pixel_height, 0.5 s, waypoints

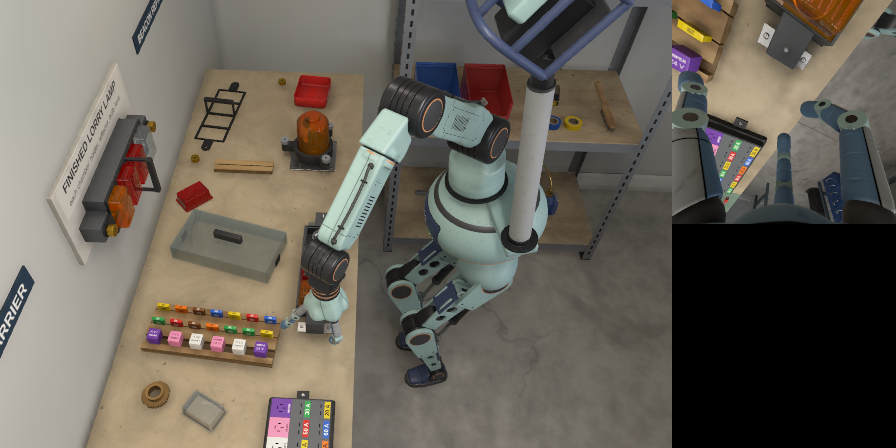R -19 1214 739, 0 100 0, 100 0 -6, 88, tips 0 -96 140, 26 15 146, -26 15 147. Base. Camera 1323, 0 76 65, 100 0 0

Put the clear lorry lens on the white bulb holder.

R325327109500500500501t500500501i500500500m500500500 B515583500
